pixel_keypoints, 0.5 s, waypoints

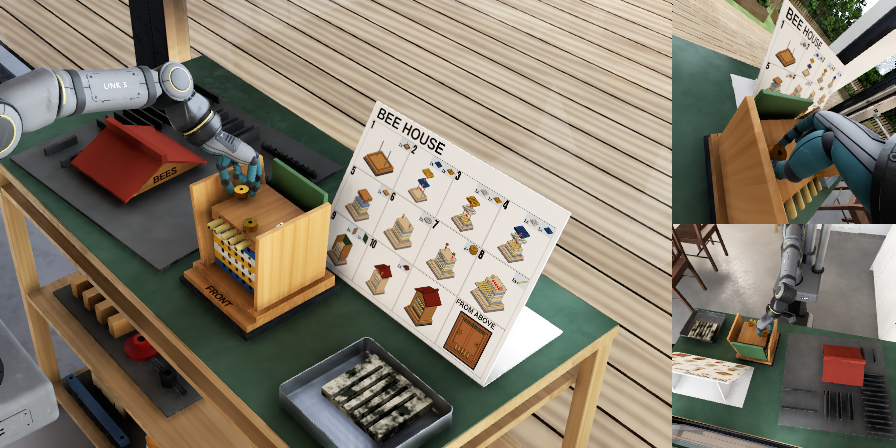R -159 -59 1663, -1 80 61, 98 14 -17, 14, tips 13 22 105, 13 59 106, 6 38 53. Base. Camera 1131, 1 -80 -60

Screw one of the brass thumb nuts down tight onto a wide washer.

R401354500396453491412439508t500498500i500502500m500499506 B500500500
